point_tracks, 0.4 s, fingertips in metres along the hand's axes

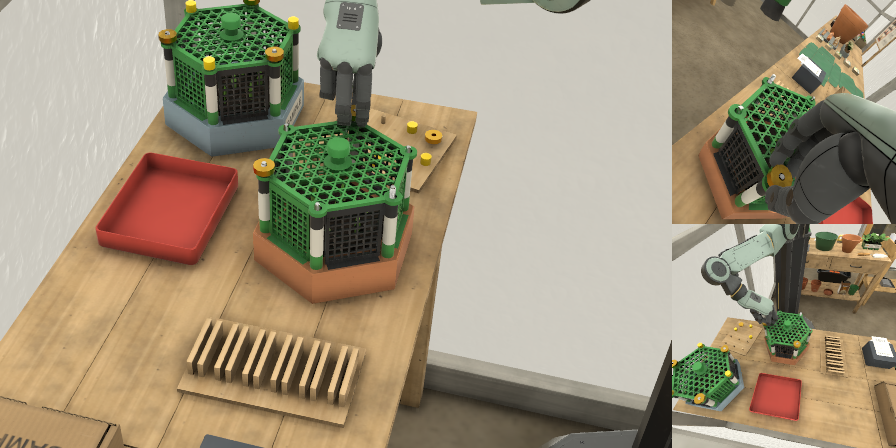R 30 -171 1471, -3 75 66, -18 64 -75, 20, tips 19 36 148, 31 75 150, 8 75 149, -13 49 76. Camera 1038, 3 -75 -67
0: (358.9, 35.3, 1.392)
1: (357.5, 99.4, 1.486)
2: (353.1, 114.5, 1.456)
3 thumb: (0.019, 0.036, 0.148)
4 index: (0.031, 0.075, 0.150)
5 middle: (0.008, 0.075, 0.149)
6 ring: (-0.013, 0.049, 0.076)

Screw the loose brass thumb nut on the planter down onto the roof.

0: (360.0, 35.9, 1.391)
1: (360.9, 103.8, 1.477)
2: (349.9, 110.7, 1.463)
3 thumb: (0.022, 0.052, 0.144)
4 index: (0.029, 0.066, 0.147)
5 middle: (0.008, 0.069, 0.146)
6 ring: (-0.013, 0.050, 0.071)
